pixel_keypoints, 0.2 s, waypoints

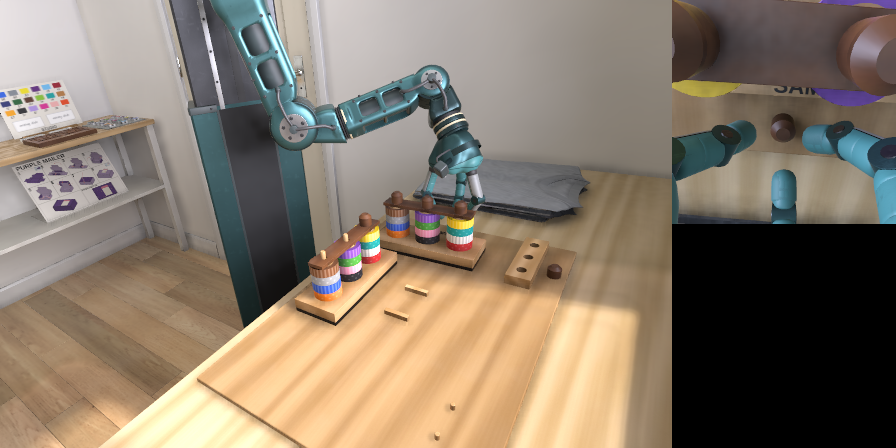R 234 -26 832, 9 89 45, -51 -35 79, 35, tips 0 -31 152, 21 12 152, -20 12 152. Base. Camera 436, -10 -89 -45

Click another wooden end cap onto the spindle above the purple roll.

R618399505625491507607478501t500504500i501501501m499501500 B500500500
